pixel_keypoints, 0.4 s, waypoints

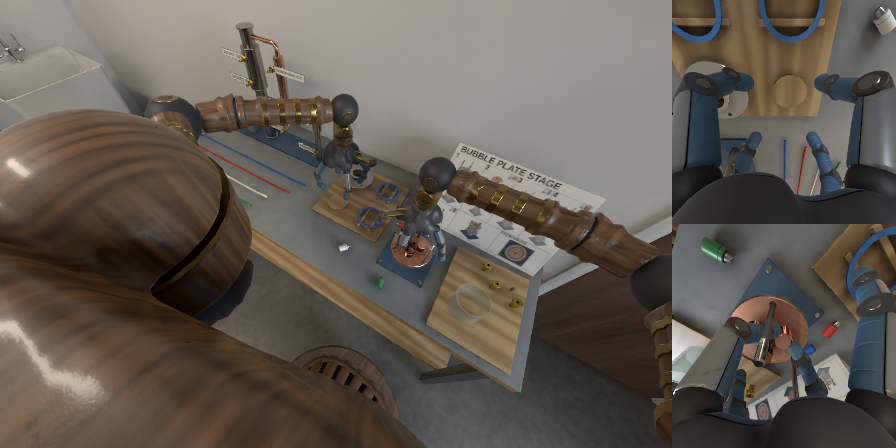R 238 46 805, 0 57 82, 60 -66 45, 21, tips 0 -20 178, 116 0 177, -1 20 178, -116 0 177. L 22 -155 911, 0 57 82, 21 80 -56, 117, tips 0 68 179, 68 0 179, 0 -68 179, -68 0 179. Camera 1609, 0 -57 -82

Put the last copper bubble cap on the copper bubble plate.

R581488503567528500573512505t500497500i500500500m500503500r500500500 L506398500509459497501417503t500500500i500500500m500500500r500500500
